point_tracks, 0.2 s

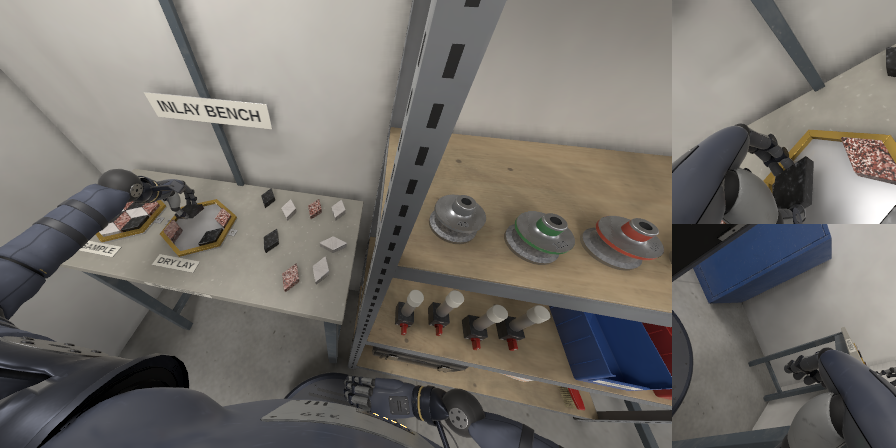R 87 416 605, -27 23 94, -96 2 -28, 96, tips 15 -12 123, 21 106 124, 4 106 125, -13 107 122, -28 104 102. L -454 -48 744, 0 61 80, 5 80 -60, 37, tips 15 -20 124, 24 -72 125, 7 -72 125, -10 -43 56, -22 -41 51. Base. Camera 1440, 0 -62 -78
0: (393.4, 413.7, 0.493)
1: (390.6, 384.6, 0.621)
2: (347.8, 394.6, 0.589)
3: (0.015, -0.012, 0.123)
4: (0.021, 0.106, 0.124)
5: (0.004, 0.106, 0.125)
6: (-0.013, 0.107, 0.122)
7: (-0.028, 0.104, 0.102)
10: (165.1, 177.9, 0.648)
11: (183.9, 214.6, 0.726)
12: (190.0, 200.4, 0.761)
13: (0.015, -0.020, 0.124)
14: (0.024, -0.072, 0.125)
15: (0.007, -0.072, 0.125)
16: (-0.010, -0.043, 0.056)
17: (-0.022, -0.041, 0.051)
base: (0.000, 0.000, 0.000)

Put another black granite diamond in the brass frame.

0: (393.4, 413.6, 0.493)
1: (390.6, 384.5, 0.622)
2: (347.9, 394.6, 0.589)
10: (160.4, 174.7, 0.660)
11: (181.2, 209.1, 0.743)
12: (183.6, 199.2, 0.768)
13: (0.016, -0.036, 0.120)
14: (0.023, -0.063, 0.124)
15: (0.006, -0.066, 0.123)
16: (-0.010, -0.042, 0.056)
17: (-0.021, -0.041, 0.052)
